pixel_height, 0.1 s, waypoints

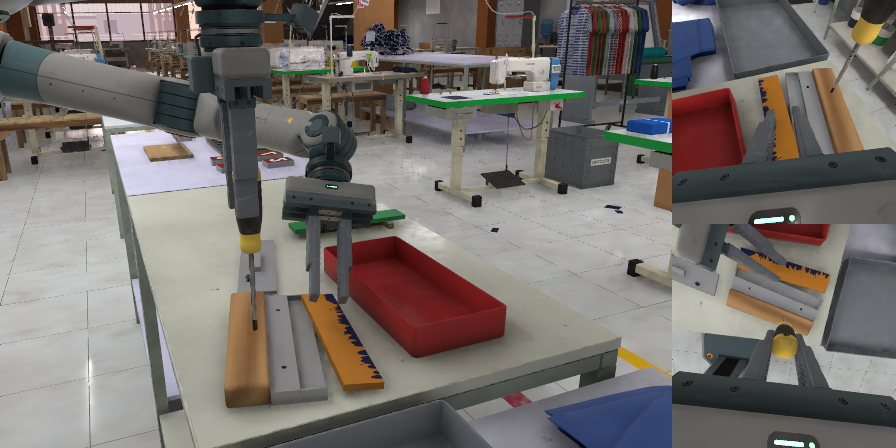R -108 180 635, 0 100 0, 36 0 -93, 31. L -16 325 707, -1 64 -77, -98 -17 -13, 27. Base. Camera 389, -1 31 95, 100 2 0

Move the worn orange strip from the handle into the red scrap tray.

R242200210500499500469 L332299055499500500535 B500500500
